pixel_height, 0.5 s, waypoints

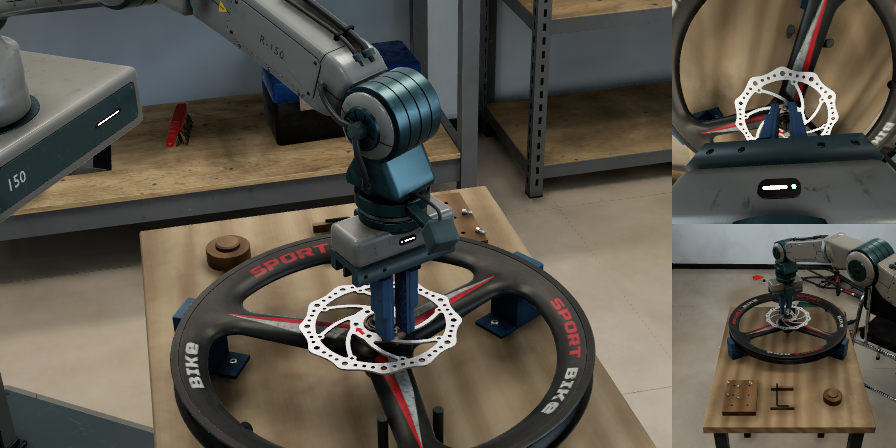R 28 637 902, 0 100 0, -85 0 -52, 13. Camera 745, -2 50 86, 100 5 0

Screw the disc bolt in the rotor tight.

R393321109500488500487
